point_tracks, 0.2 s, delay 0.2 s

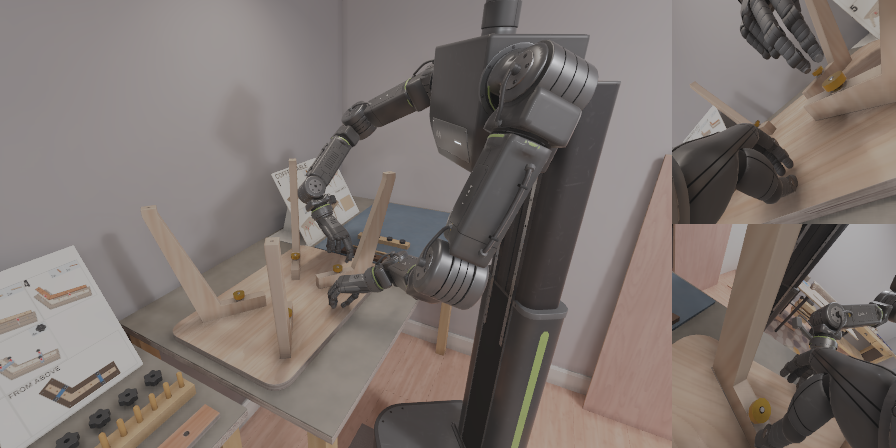R 9 88 1048, 1 92 39, 71 27 -65, 65, tips 13 -1 105, 20 77 106, 5 78 105, -9 33 56, -18 33 50. L 12 212 965, -33 83 44, 92 39 -7, 8, tips 13 -31 103, 17 -52 106, 3 -52 105, -11 -52 102, -23 -54 92. Base. Camera 605, -1 -92 -39
0: (337.7, 214.7, 1.001)
1: (327.8, 248.4, 1.076)
2: (348.7, 257.9, 1.020)
3: (0.013, -0.001, 0.105)
4: (0.020, 0.077, 0.106)
5: (0.005, 0.078, 0.105)
6: (-0.009, 0.033, 0.056)
7: (-0.018, 0.033, 0.050)
10: (355.2, 266.9, 0.912)
11: (344.3, 303.9, 0.964)
12: (334.7, 299.6, 0.966)
13: (0.013, -0.031, 0.103)
14: (0.017, -0.052, 0.106)
15: (0.003, -0.052, 0.105)
16: (-0.011, -0.052, 0.102)
17: (-0.023, -0.054, 0.092)
base: (0.000, 0.000, 0.000)

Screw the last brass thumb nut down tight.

0: (336.5, 215.9, 1.003)
1: (326.8, 252.2, 1.061)
2: (347.1, 255.6, 1.040)
3: (0.013, 0.011, 0.105)
4: (0.020, 0.067, 0.106)
5: (0.005, 0.066, 0.105)
7: (-0.017, 0.032, 0.050)
10: (354.8, 270.3, 0.914)
11: (349.1, 309.4, 0.965)
12: (329.7, 300.8, 0.969)
13: (0.013, -0.002, 0.105)
15: (0.003, -0.052, 0.106)
